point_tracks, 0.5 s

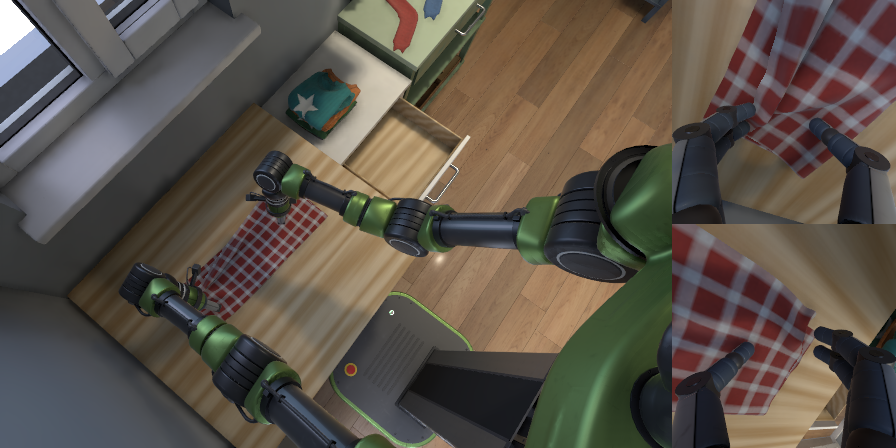R -152 -71 1191, -3 -9 100, 1 -100 -9, 66, tips 0 -42 145, 12 41 146, -12 41 147. L -366 213 1116, -5 28 96, 96 28 -3, 62, tips 0 37 145, 12 -39 146, -12 -46 146. Base. Camera 1918, 3 -28 -96
0: (277.7, 199.6, 1.071)
1: (282.1, 213.1, 1.195)
2: (282.0, 183.3, 1.187)
3: (0.000, -0.042, 0.145)
4: (0.012, 0.041, 0.146)
5: (-0.012, 0.041, 0.147)
10: (186.3, 297.3, 1.000)
11: (213.9, 306.3, 1.114)
12: (184.9, 297.7, 1.117)
13: (0.000, 0.037, 0.145)
14: (0.012, -0.039, 0.146)
15: (-0.012, -0.046, 0.146)
base: (0.000, 0.000, 0.000)

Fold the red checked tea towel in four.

0: (277.5, 199.7, 1.072)
1: (282.1, 213.5, 1.195)
2: (281.9, 183.0, 1.187)
3: (0.000, -0.044, 0.146)
10: (186.0, 297.1, 1.001)
11: (215.7, 306.8, 1.115)
12: (182.6, 296.9, 1.118)
13: (0.000, 0.049, 0.145)
14: (0.012, -0.044, 0.147)
15: (-0.012, -0.042, 0.147)
